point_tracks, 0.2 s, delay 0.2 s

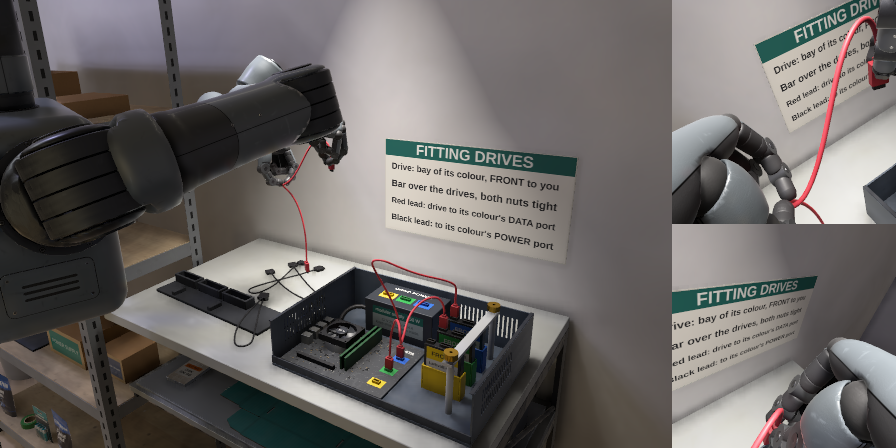R -12 -140 1160, 10 74 66, 99 -1 -14, 0, tips 14 40 122, 24 55 126, 6 46 121, -13 42 57. L -119 -90 1248, 30 94 15, -70 32 -64, 0, tips 17 -37 110, 24 -52 114, 6 -43 70, -13 -42 58. Base. Camera 636, -3 -94 -34
0: (322.4, 106.4, 1.081)
1: (324.6, 156.7, 1.161)
2: (333.9, 156.4, 1.159)
3: (0.014, 0.040, 0.122)
4: (0.024, 0.055, 0.126)
5: (0.006, 0.046, 0.121)
6: (-0.013, 0.042, 0.057)
10: (266.1, 132.2, 1.230)
11: (279.4, 184.6, 1.242)
12: (286.1, 182.2, 1.254)
13: (0.017, -0.037, 0.110)
14: (0.024, -0.052, 0.114)
15: (0.006, -0.043, 0.070)
16: (-0.013, -0.042, 0.058)
base: (0.000, 0.000, 0.000)

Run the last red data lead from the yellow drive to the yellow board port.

3: (0.023, 0.080, 0.098)
4: (0.022, 0.025, 0.111)
5: (0.006, 0.034, 0.113)
10: (266.1, 132.2, 1.229)
11: (263.0, 190.6, 1.212)
12: (301.4, 176.6, 1.284)
13: (0.017, 0.011, 0.123)
14: (0.029, -0.102, 0.125)
15: (0.006, -0.101, 0.125)
16: (-0.013, -0.041, 0.067)
